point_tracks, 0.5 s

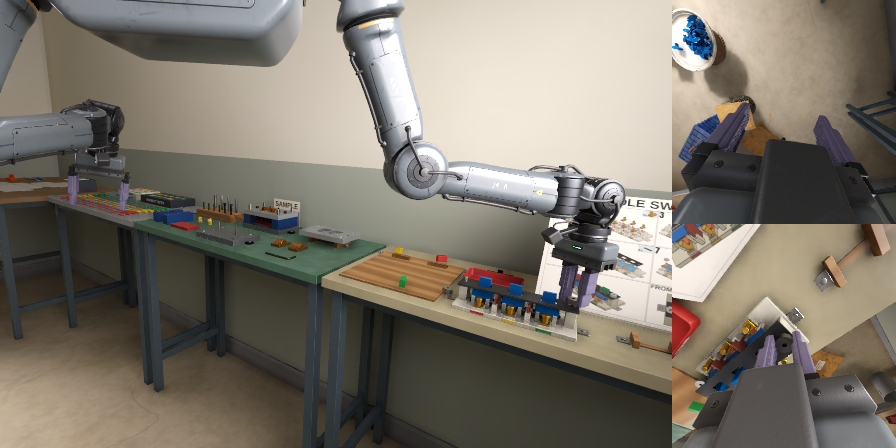R 487 149 712, -5 97 22, 42 22 -88, 24. L -598 -56 879, -26 92 29, 89 11 44, 94. Base. Camera 334, 5 -98 -21
0: (585.5, 239.5, 0.686)
1: (562.5, 291.8, 0.732)
2: (584.7, 300.6, 0.692)
10: (100.7, 154.1, 0.844)
11: (124.1, 203.7, 0.904)
12: (70.2, 197.5, 0.854)
base: (0.000, 0.000, 0.000)

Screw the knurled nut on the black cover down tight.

0: (585.2, 239.4, 0.687)
1: (568.9, 293.9, 0.722)
2: (577.5, 298.0, 0.703)
10: (100.7, 154.0, 0.844)
11: (124.0, 203.6, 0.904)
12: (70.2, 197.4, 0.854)
